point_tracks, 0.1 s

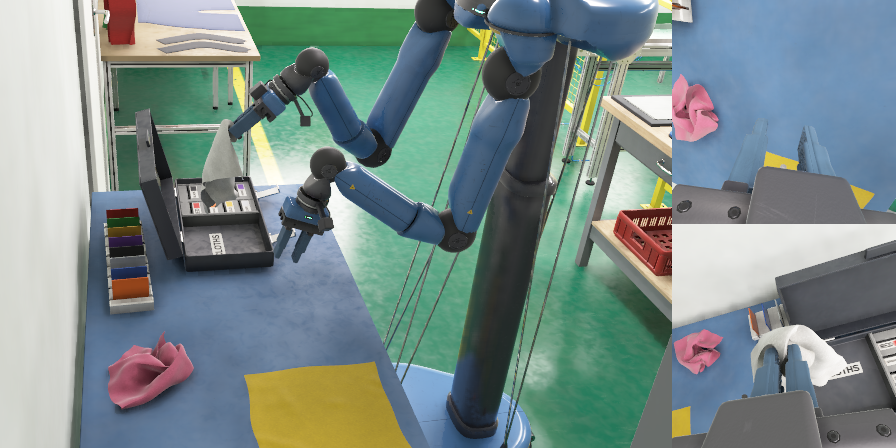R -225 -213 1787, -77 62 16, -18 -44 88, 9. L -106 63 1722, -40 83 39, 89 25 39, 32. Base. Camera 1102, 8 -86 -50
0: (275.8, 94.1, 1.768)
1: (235.8, 130.6, 1.774)
2: (234.9, 126.1, 1.800)
10: (307.6, 205.7, 1.676)
11: (297.1, 254.8, 1.732)
12: (275.2, 249.2, 1.712)
base: (0.000, 0.000, 0.000)

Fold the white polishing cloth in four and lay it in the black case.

0: (275.7, 93.9, 1.769)
1: (235.7, 130.2, 1.776)
2: (234.9, 126.1, 1.799)
10: (307.6, 205.5, 1.676)
11: (297.1, 254.6, 1.732)
12: (275.2, 249.0, 1.712)
base: (0.000, 0.048, 0.000)
